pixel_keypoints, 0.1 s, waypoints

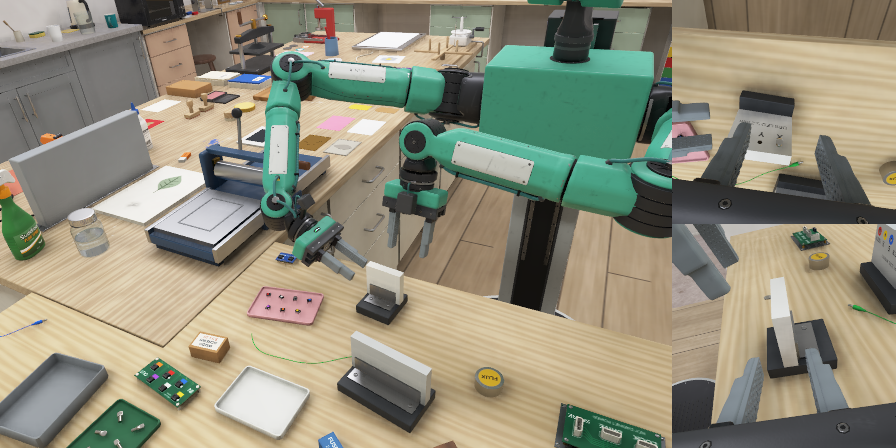R 38 88 986, 78 56 -26, -56 47 -68, 38. L 140 43 942, -8 94 34, 82 26 -51, 58. Base. Camera 669, -6 -84 -54

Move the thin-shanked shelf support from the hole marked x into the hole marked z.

R484526488536567488521590488 L575463497576555509558546488 B500501500
